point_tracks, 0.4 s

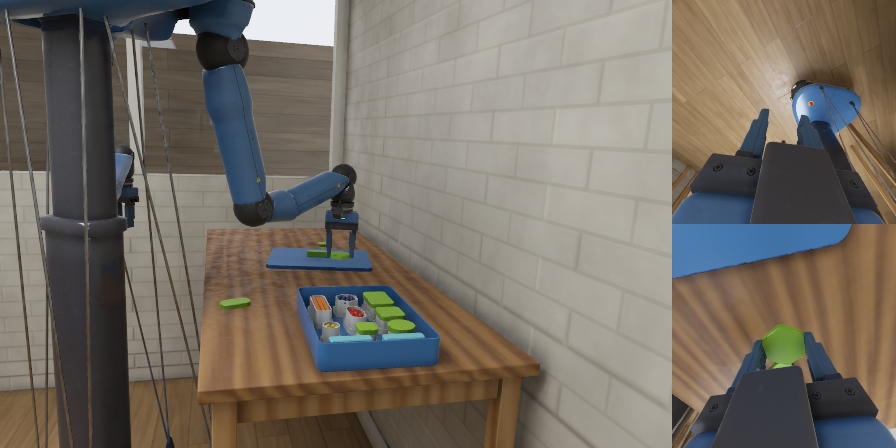R 12 85 1466, -4 98 18, 100 3 4, 55. L -709 -3 1665, -4 98 18, 90 11 -43, 42. Base. Camera 434, 4 -98 -18
0: (341.0, 211.5, 1.445)
1: (326.4, 251.3, 1.465)
2: (352.0, 252.1, 1.468)
10: (121.7, 186.4, 1.644)
11: (129.7, 223.2, 1.652)
12: (116.4, 221.1, 1.678)
base: (0.000, 0.000, 0.000)

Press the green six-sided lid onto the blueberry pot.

0: (341.0, 211.6, 1.445)
1: (328.2, 251.4, 1.465)
2: (350.4, 252.1, 1.468)
10: (121.7, 186.4, 1.644)
11: (129.6, 223.2, 1.652)
12: (116.4, 221.1, 1.679)
base: (0.002, 0.005, -0.020)
